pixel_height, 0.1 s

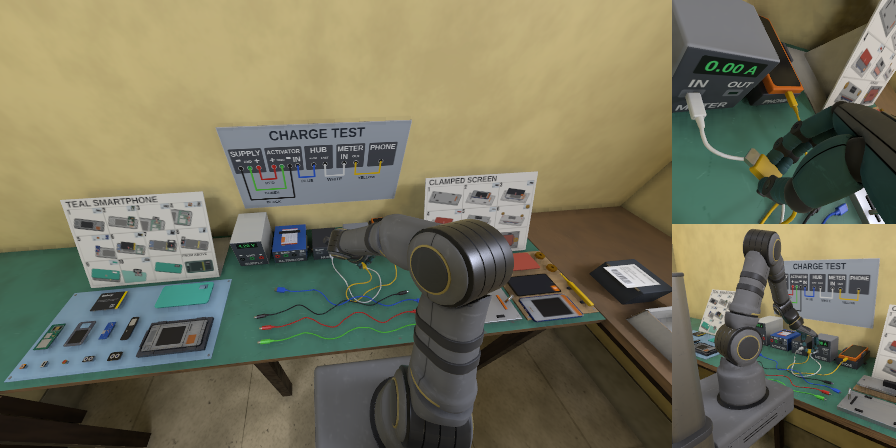R 92 605 435, 0 100 0, 80 0 60, 10, tips 13 27 104, 20 50 105, 8 50 105. Base. Head -6 44. Camera 690, 0 70 72, 100 0 0

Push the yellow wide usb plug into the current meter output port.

R368263072500506499490t502527488i498488495m496486493 B500500500
